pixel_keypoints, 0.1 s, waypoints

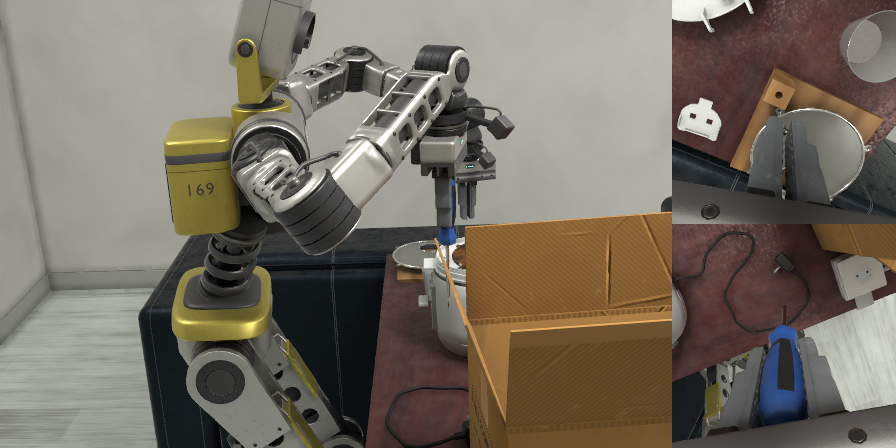R 157 -14 1376, 7 94 33, -27 34 -90, 24. L 274 -24 2025, 6 94 33, -98 11 -14, 5. Base. Camera 817, -7 -94 -33

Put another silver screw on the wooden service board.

R606361500609480492607487508 L624421518618502518633501517 B500500500
